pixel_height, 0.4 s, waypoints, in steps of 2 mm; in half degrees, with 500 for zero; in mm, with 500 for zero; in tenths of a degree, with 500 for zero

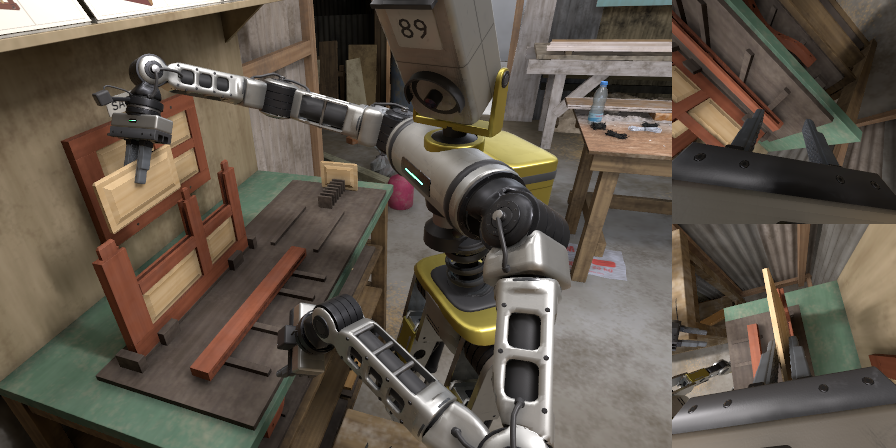R -415 337 778, -18 85 -49, -94 0 34, 16. L -125 607 555, -51 77 39, 0 45 -89, 54. Base. Camera 1548, -3 51 86, 100 5 0

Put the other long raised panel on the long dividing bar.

R144208569500500500485 L284354471 B500500500
